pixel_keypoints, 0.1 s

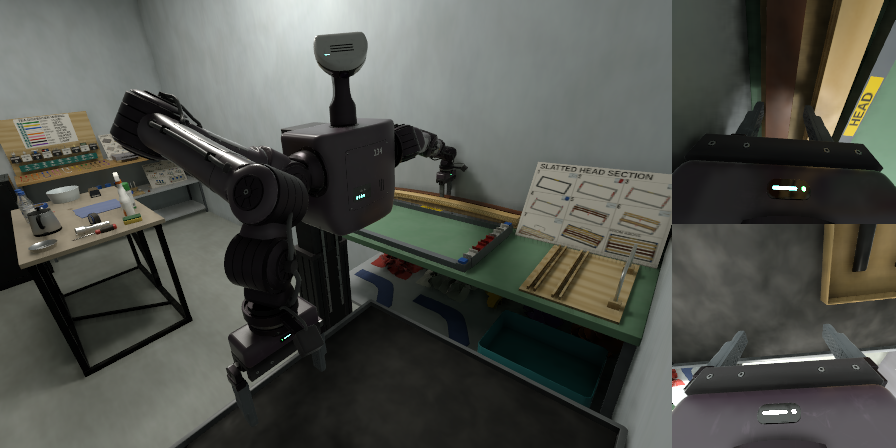R -70 233 477, 9 91 40, -72 34 -60, 110. L 550 -147 1668, 9 91 40, -71 34 -62, 57. Base. Camera 1441, -9 -91 -40

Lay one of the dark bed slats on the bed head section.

R437641500484701500411786500 L609421501606457508609455494 B500500500
